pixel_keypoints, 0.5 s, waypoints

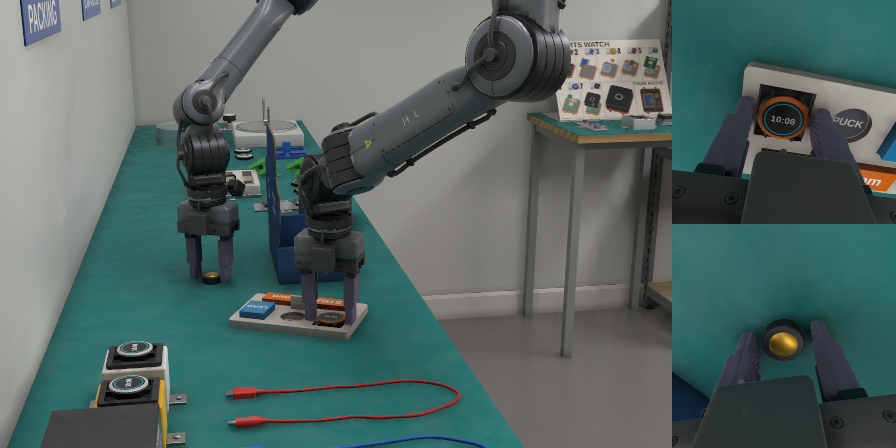R -217 82 1566, 1 96 27, -96 -7 28, 46. L -8 132 1354, 1 96 27, -96 -7 27, 51. Base. Camera 521, -1 -96 -27

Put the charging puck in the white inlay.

R371459496388562497361559495 L494505497473617497516623498
